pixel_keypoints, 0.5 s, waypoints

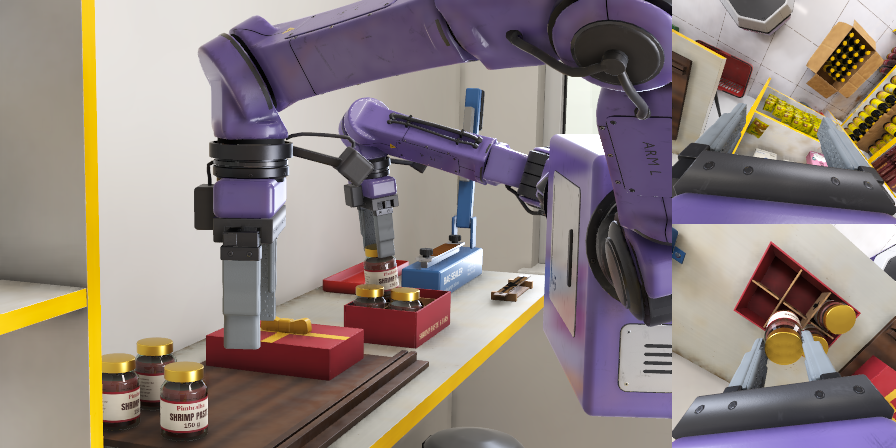R 73 39 1906, 11 97 21, 39 15 -91, 46. L -72 81 955, -1 99 14, -7 14 -99, 94. Base. Camera 1290, 1 -99 -14

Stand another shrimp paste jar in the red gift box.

R533444501533543498548551503 L415432500 B500500500
